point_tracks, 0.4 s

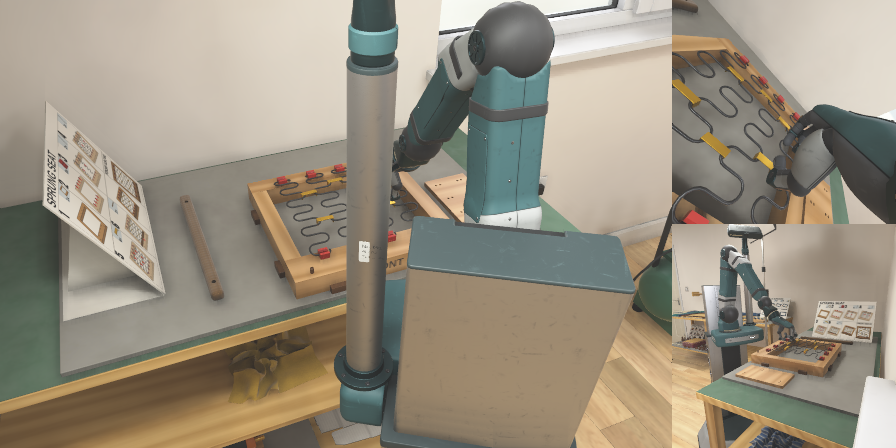R 112 -71 1280, 5 72 69, -35 -64 69, 11, tips 18 29 106, 18 65 108, 7 43 74. Base. Camera 830, -1 -79 -61
0: (386.5, 146.3, 1.197)
1: (388.8, 194.8, 1.269)
2: (383.1, 186.4, 1.290)
3: (0.018, 0.029, 0.106)
4: (0.018, 0.065, 0.108)
5: (0.007, 0.043, 0.074)
base: (0.000, 0.000, 0.000)

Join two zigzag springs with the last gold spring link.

0: (385.9, 145.2, 1.198)
1: (389.6, 194.6, 1.267)
2: (383.7, 186.7, 1.289)
4: (0.018, 0.066, 0.108)
